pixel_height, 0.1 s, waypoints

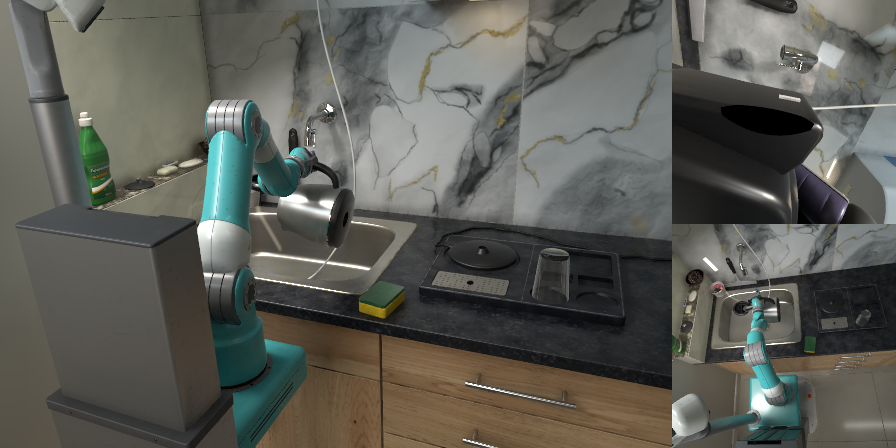R -74 343 1393, 32 -1 95, -24 -97 6, 0, tips 0 1 109, 10 -28 44, -10 -28 44. Camera 594, -2 36 93, 100 5 0

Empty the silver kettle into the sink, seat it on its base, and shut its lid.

R308152250490500475500t500498500i500543477m500528477
